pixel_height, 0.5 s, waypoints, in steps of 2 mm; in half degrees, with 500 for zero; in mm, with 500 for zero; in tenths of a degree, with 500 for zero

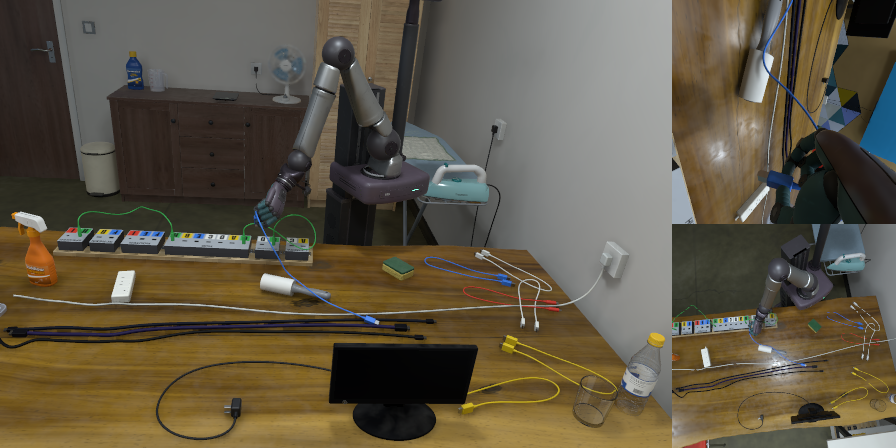R -208 705 1453, -82 58 -4, 27 33 -90, 2, tips 17 34 107, 18 58 109, 6 45 63, -10 43 56, -22 42 51. Base. Camera 1647, 3 43 90, 100 -7 0

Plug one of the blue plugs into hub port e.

R253219470501500500498t504523486i505478483m500501500r500500500l501499501 B452462500
